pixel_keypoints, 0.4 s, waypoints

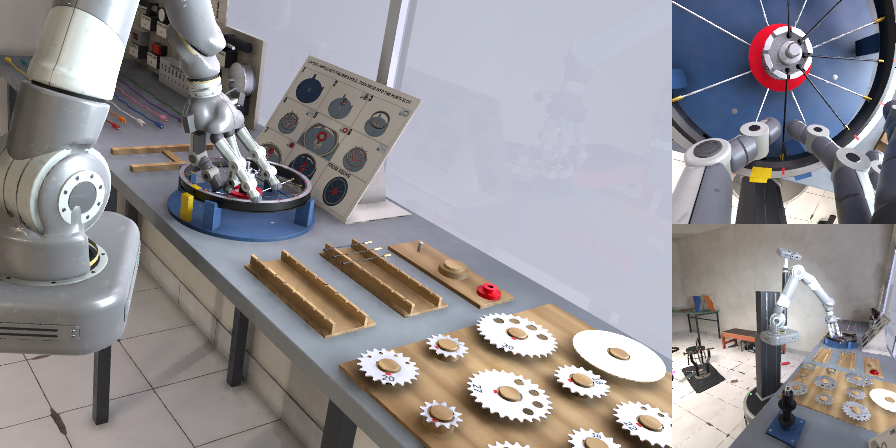R -221 -83 1363, 9 89 45, 84 17 -51, 4, tips 0 -15 176, 30 106 171, 0 13 179, -30 105 171. Base. Camera 552, 15 -91 -38

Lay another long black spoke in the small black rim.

R375340498380426499393430497t500499500i500517488m500501500r500516489 B500500500
